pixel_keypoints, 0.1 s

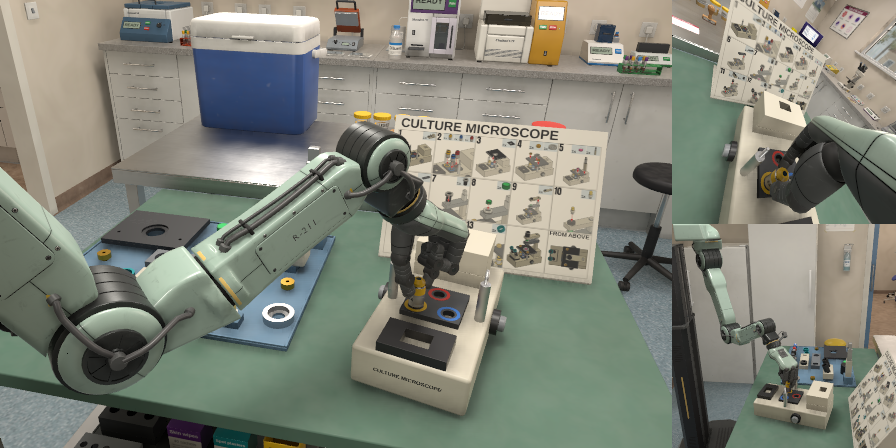R 127 89 804, -2 90 45, 81 -25 53, 9, tips 20 36 149, 21 74 150, 8 54 76, -14 52 67. Camera 561, 3 -89 -45

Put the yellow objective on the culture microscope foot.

R589481501577589504587584498t501507498i501493498m500500500r500500500
